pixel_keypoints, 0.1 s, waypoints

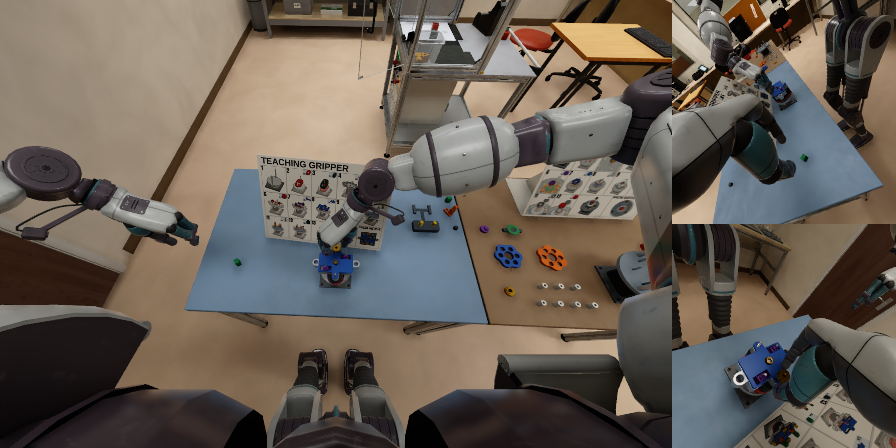R 3 69 674, 0 49 87, -88 41 -23, 16, tips 22 33 153, 23 83 155, 8 54 92. L -398 42 579, 0 50 87, -100 0 0, 20, tips 22 -30 153, 23 -86 155, 8 -54 93. Base. Head 0 60. Camera 748, 0 -50 -87

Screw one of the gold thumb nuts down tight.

R507508495512531497500541494t500500500i500500500m501500501 L312486499339523499352523499t500500500i500499500m500500500 B500500499 E498499
